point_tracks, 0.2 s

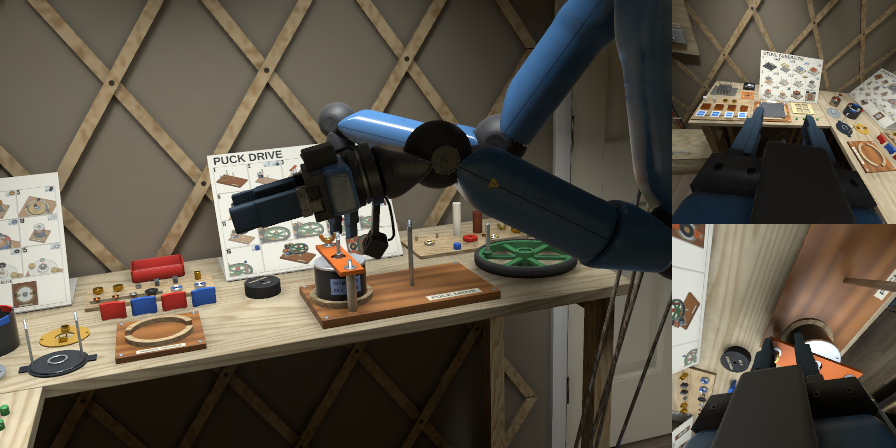R 16 13 1479, 6 96 26, 77 12 -63, 30. L -101 -14 796, -96 28 -2, -10 -25 96, 56. Base. Camera 531, -7 -96 -26
0: (339.5, 171.9, 1.447)
1: (333.4, 227.9, 1.494)
2: (352.4, 231.0, 1.463)
10: (347.5, 179.5, 0.799)
11: (243.9, 202.3, 0.832)
12: (242.1, 218.3, 0.759)
base: (0.000, 0.000, 0.000)

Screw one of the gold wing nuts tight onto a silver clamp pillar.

0: (339.7, 174.0, 1.428)
1: (333.1, 231.0, 1.473)
2: (354.1, 233.3, 1.447)
10: (347.6, 179.7, 0.798)
11: (244.0, 202.5, 0.832)
12: (242.2, 218.6, 0.759)
